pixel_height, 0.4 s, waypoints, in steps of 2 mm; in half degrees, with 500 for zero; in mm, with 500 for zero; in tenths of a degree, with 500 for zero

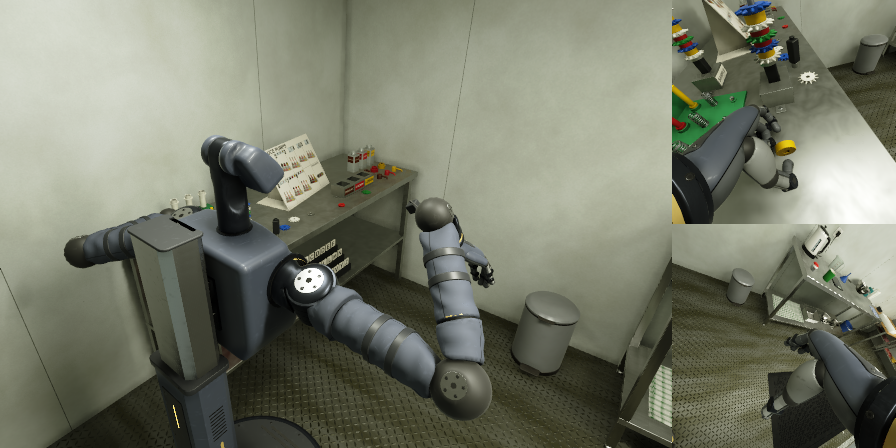R 289 529 742, 0 100 0, 93 0 37, 96, tips 15 -12 123, 21 106 124, 4 106 125, -13 107 122, -28 104 102. L -444 799 1288, 36 91 -19, -46 0 -89, 30, tips 15 -16 108, 16 -79 108, 7 -43 73, -10 -41 64, -21 -39 58. Base. Camera 1613, 1 46 89, 100 -2 0

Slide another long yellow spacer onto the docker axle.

Rt500500500 L216252407500500500501t501500500i500500500m500500500r500501502l500500501 B500500500
